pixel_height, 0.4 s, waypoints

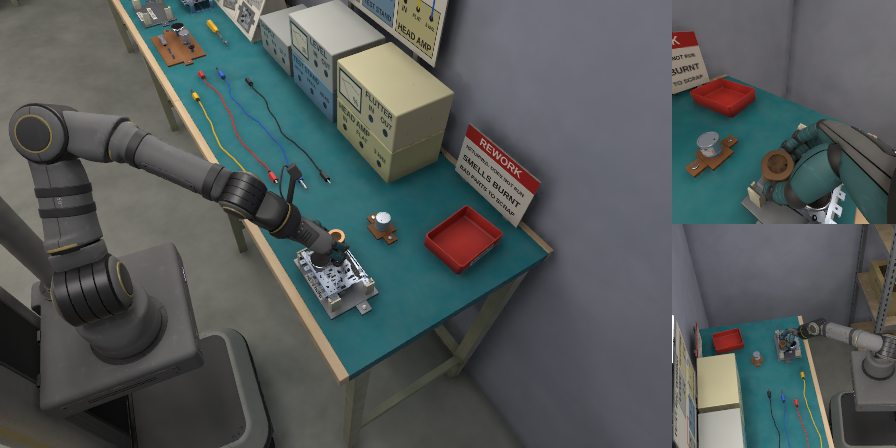R -4 690 484, 36 79 50, 67 15 -73, 29, tips 11 20 104, 18 61 105, 3 62 105. Base. Camera 757, 0 80 60, 100 0 0

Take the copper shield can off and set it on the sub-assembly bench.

R333237071495499497485t504516496i499485497m501489497 B500500500
